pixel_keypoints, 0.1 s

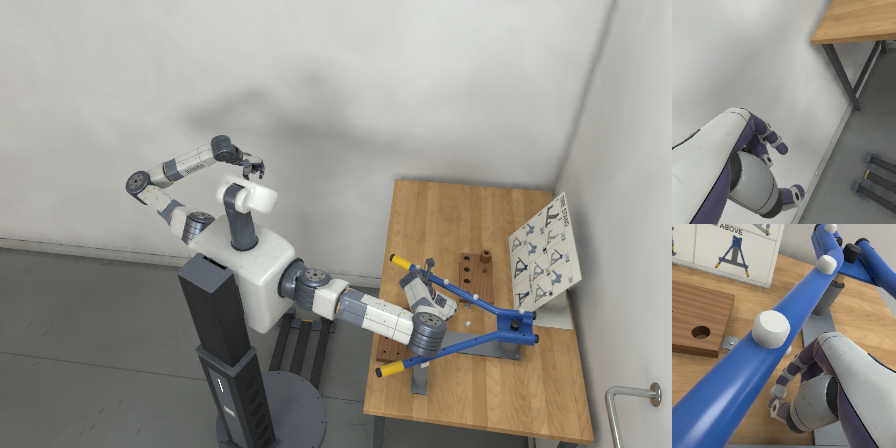R 381 309 1945, 16 51 85, 88 31 -35, 5, tips 15 32 124, 16 60 125, 6 44 64, -10 41 57, -21 41 52. L -306 -168 2114, 3 72 69, -68 52 -52, 24, tips 15 -19 124, 15 -74 125, 6 -43 74, -10 -40 66, -21 -39 60. Base. Camera 2425, -3 -72 -70

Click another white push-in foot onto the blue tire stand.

R612622470612639471616642472t502511497i501490497m500501498r499501499l500501499 L415394500413437498424427501t500500500i499500501m500500499r500500500l500500500 B500500500
